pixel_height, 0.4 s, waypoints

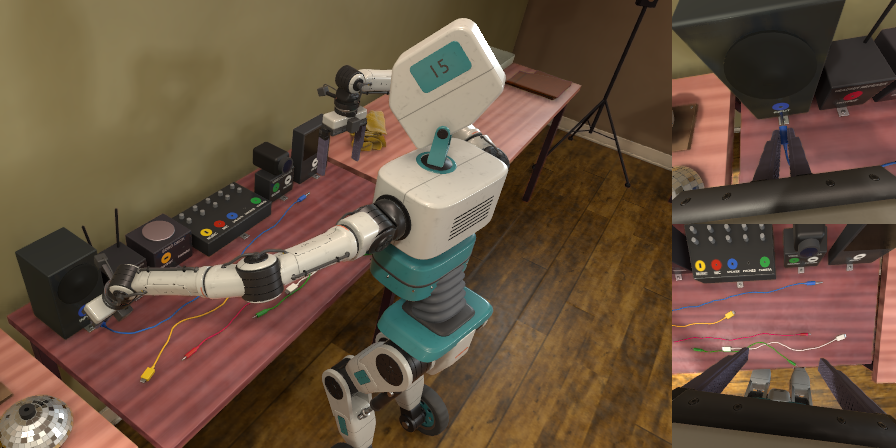R 106 882 1414, 0 100 0, 73 0 69, 128. L -459 1110 956, -43 85 30, 58 0 82, 13. Base. Camera 1180, 7 61 79, 99 -11 0

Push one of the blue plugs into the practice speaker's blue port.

R338162298 L097317069500500500487 B500500500
